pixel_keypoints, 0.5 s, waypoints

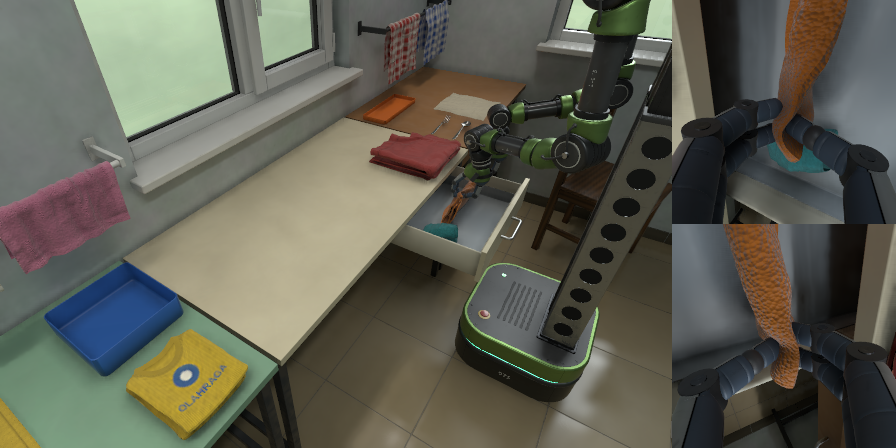R 563 -210 1594, -32 57 76, -76 -63 16, 3, tips 0 -10 143, 12 10 145, -12 11 146. L 451 -108 1469, -31 58 76, 76 63 -17, 1, tips 0 9 143, 12 -10 145, -12 -10 145. Base. Camera 979, -3 -78 -62

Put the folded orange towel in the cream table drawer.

R661408517651446511648444511t500520489i500483491m500481491 L643444518633483512630481512t500480490i500517492m500517492 B500500500
